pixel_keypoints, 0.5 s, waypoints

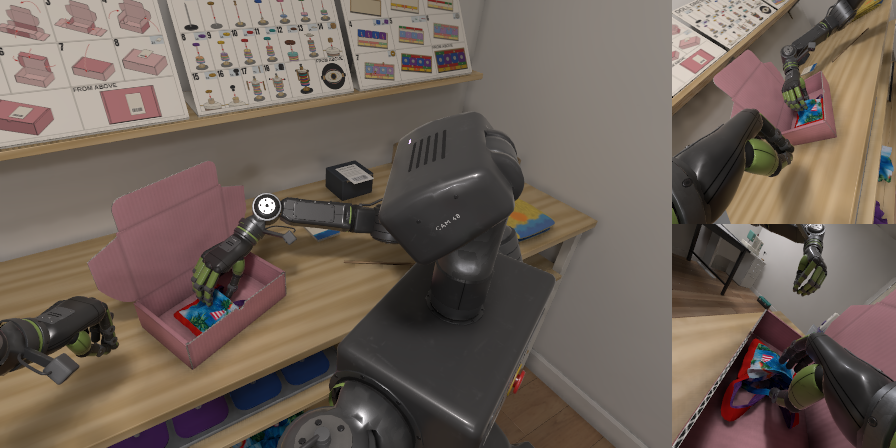R -260 160 932, -26 92 28, -58 8 -81, 40, tips 15 19 124, 21 75 126, 4 74 126, -12 74 122, -27 76 109. L -373 197 689, 5 63 77, -25 76 -60, 0, tips 14 -40 123, 21 -49 125, 4 -51 125, -13 -51 121, -27 -53 109. Base. Camera 1466, 2 -82 -57

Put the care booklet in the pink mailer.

R393526494395595498371605492t500500500i500500500m500500500r500500500l500500500 Lt500497499i501499500m500500500r500500500l500500500
